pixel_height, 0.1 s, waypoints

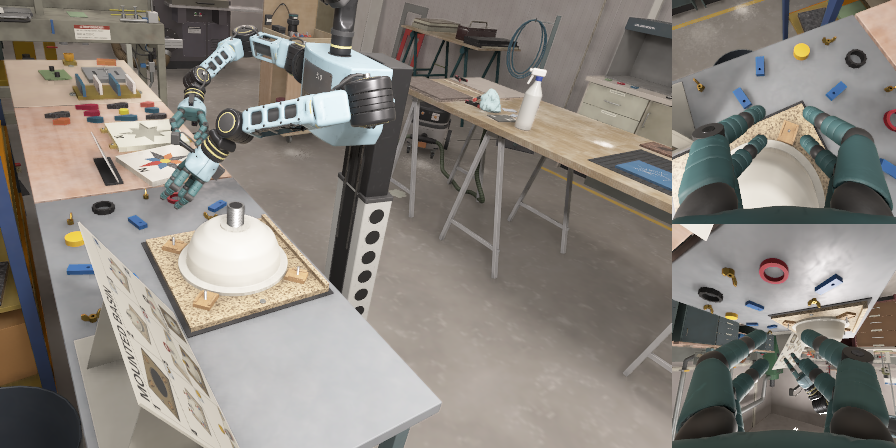R -374 542 1350, 8 58 -81, 99 3 12, 35, tips 19 -26 131, 19 25 131, -19 25 131, -19 -26 131. L -307 535 981, -61 79 -9, -14 0 99, 38, tips 18 27 131, 19 -27 131, -19 -27 131, -19 27 130. Base. Camera 712, 7 50 86, 99 -13 0

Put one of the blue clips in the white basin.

R193145152505473543499t500501500i500500501m500500501r500500501 L173193176500500499499t500500500i500500500m500500500r500500500 B500500500
